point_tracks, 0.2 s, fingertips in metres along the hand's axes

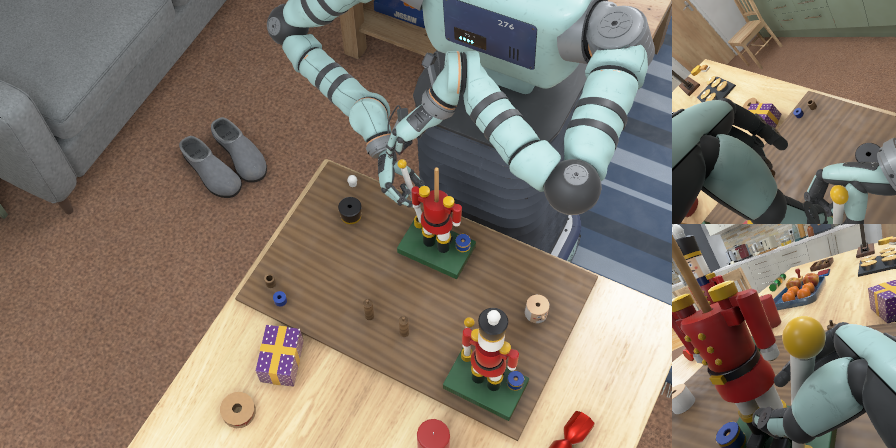R 167 -55 1913, 81 58 7, -50 76 -41, 14, tips 13 21 104, 13 58 105, 5 37 63. L 132 -153 1808, -4 37 93, 77 -58 27, 38, tips 12 -5 105, 13 -74 106, 5 -37 62. Base. Camera 1755, -9 -51 -85
0: (369.5, 161.2, 1.904)
1: (421.4, 189.8, 1.920)
2: (413.6, 202.2, 1.906)
3 thumb: (0.013, 0.021, 0.104)
4 index: (0.013, 0.058, 0.105)
5 middle: (0.005, 0.037, 0.063)
10: (411.4, 112.8, 1.696)
11: (415.3, 134.6, 1.815)
12: (392.7, 151.4, 1.800)
13 thumb: (0.012, -0.005, 0.105)
14 index: (0.013, -0.074, 0.106)
15 middle: (0.005, -0.037, 0.062)
base: (0.000, 0.000, 0.000)

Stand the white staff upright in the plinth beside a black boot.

0: (369.5, 161.2, 1.904)
1: (421.4, 189.7, 1.920)
2: (413.5, 202.2, 1.906)
4 index: (0.012, 0.058, 0.105)
5 middle: (0.005, 0.037, 0.062)
10: (411.1, 121.5, 1.721)
11: (414.9, 142.4, 1.840)
12: (392.7, 159.2, 1.824)
